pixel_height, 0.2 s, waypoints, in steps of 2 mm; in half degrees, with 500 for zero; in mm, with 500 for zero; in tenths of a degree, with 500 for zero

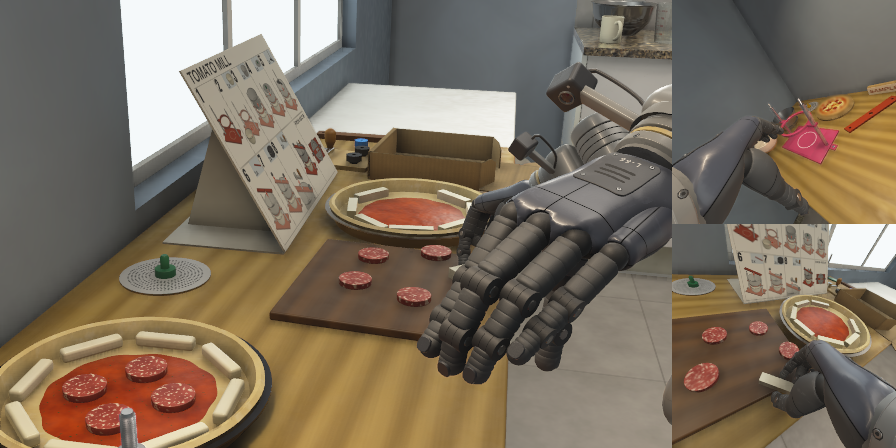R 196 435 1024, -35 92 -19, -47 0 88, 12, tips 15 28 125, 15 66 126, 6 43 74, -9 40 66, -21 39 60. L 102 237 430, -37 91 -17, 69 39 61, 96, tips 15 12 123, 21 -106 124, 4 -106 125, -13 -107 122, -28 -104 102. Base. Camera 1322, 1 35 94, 100 -2 0

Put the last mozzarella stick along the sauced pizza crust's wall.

R473263443500500500492t500506500i500494500m500500500l500500500 L500347543 B500500500
